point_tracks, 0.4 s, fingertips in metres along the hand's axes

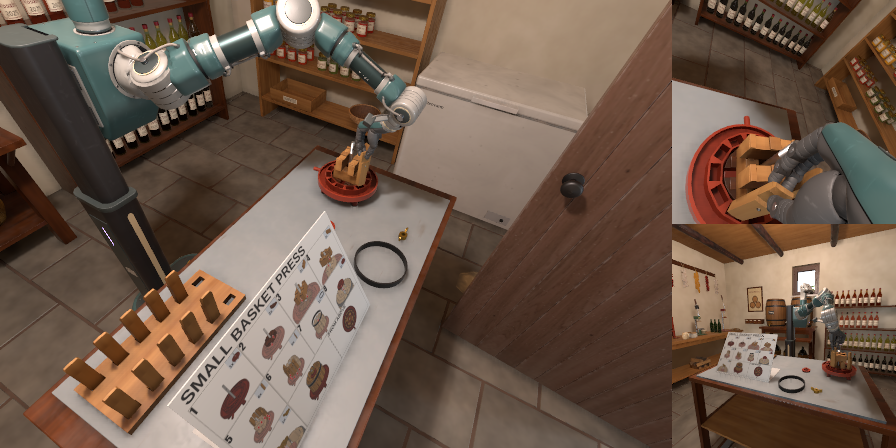R 87 -215 967, -10 69 72, -53 -65 54, 6, tips 15 35 124, 24 57 125, 6 57 125, -10 43 56, -22 41 51. Base. Camera 1549, 8 -69 -72
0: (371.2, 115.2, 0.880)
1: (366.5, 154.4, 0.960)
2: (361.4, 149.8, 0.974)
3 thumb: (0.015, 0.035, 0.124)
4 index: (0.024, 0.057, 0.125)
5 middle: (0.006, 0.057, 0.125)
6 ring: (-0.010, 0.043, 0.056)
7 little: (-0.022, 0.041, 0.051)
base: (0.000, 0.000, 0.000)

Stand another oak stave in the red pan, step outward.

0: (370.7, 116.5, 0.883)
1: (365.5, 154.9, 0.964)
2: (361.7, 151.4, 0.975)
3 thumb: (0.018, 0.048, 0.120)
4 index: (0.023, 0.050, 0.123)
5 middle: (0.006, 0.051, 0.122)
6 ring: (-0.011, 0.042, 0.056)
7 little: (-0.021, 0.041, 0.051)
